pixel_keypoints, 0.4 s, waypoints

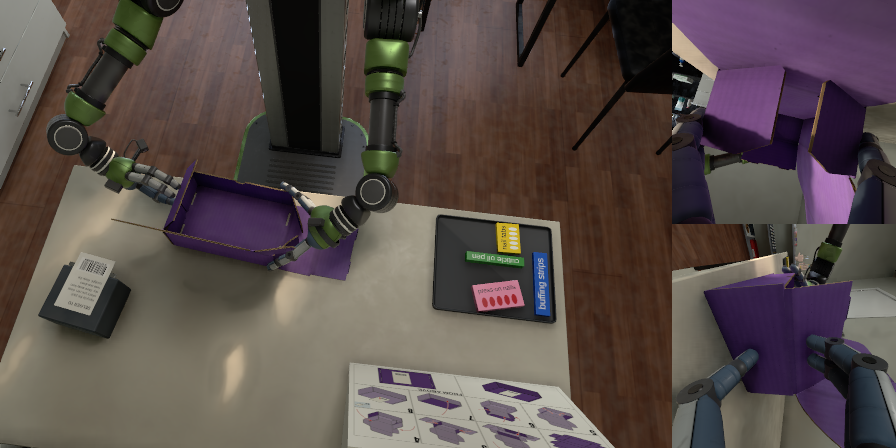R -350 -61 1064, 91 42 0, 16 -35 -92, 53, tips 0 -37 146, 12 32 147, -12 33 147. L -123 5 1065, -86 -1 51, -17 95 -25, 126, tips 0 88 138, 12 -84 142, -12 -89 139. Base. Camera 1034, 2 -39 -92

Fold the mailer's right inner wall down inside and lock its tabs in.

R311390459340462490354455512t500507499i500495499m500495499 L489504504436551503449456504t499487507i500514506m501515507 B500500500
